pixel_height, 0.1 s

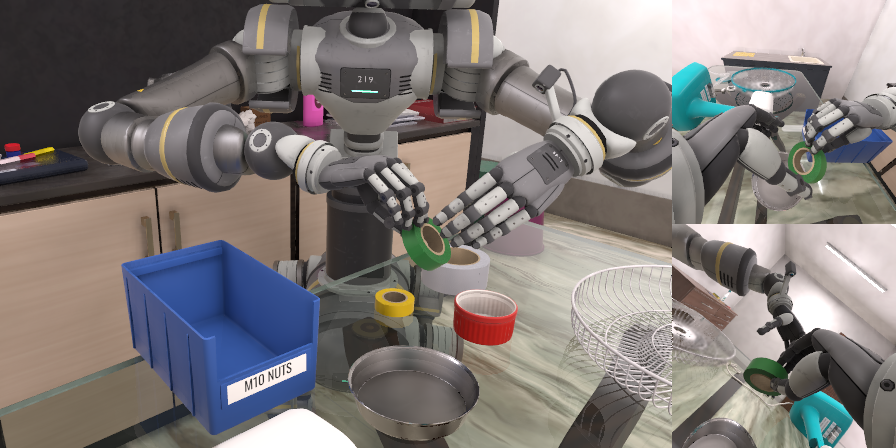R 91 218 616, 58 71 -39, 60 -70 -39, 14, tips 12 27 104, 18 53 105, 3 53 105, -10 46 101, -23 50 92. L 143 193 587, -59 71 39, 55 0 84, 81, tips 12 9 104, 18 -88 105, 3 -88 105, -11 -88 102, -23 -86 87. Camera 432, 1 34 94, 100 -3 0

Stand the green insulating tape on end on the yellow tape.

R410221214500500500487t501517494i499489496m500494498r500500500l500500500 L453220225503501502500t500498500i500501501m500501500r500500500l500500500
